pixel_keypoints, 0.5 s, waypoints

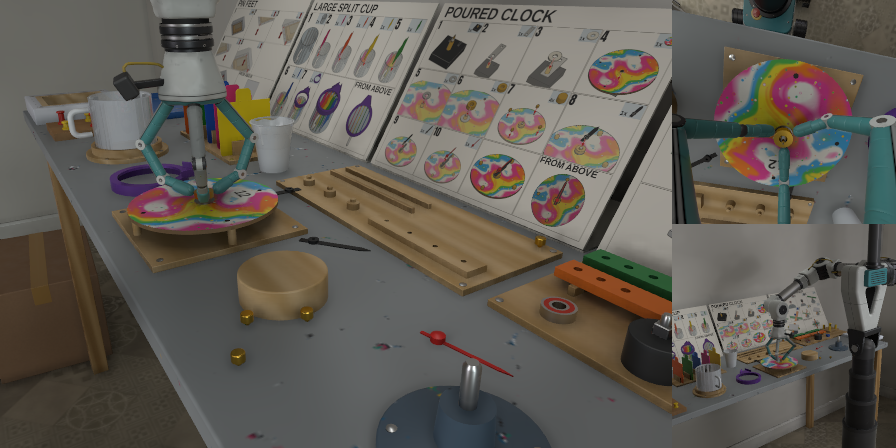R -171 -17 714, 0 92 39, -24 -38 89, 28, tips 0 -20 167, 17 10 167, -18 11 168. Camera 284, 0 -92 -39

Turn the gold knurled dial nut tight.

R360345500370489507369473494t500505499i495497499m505497498
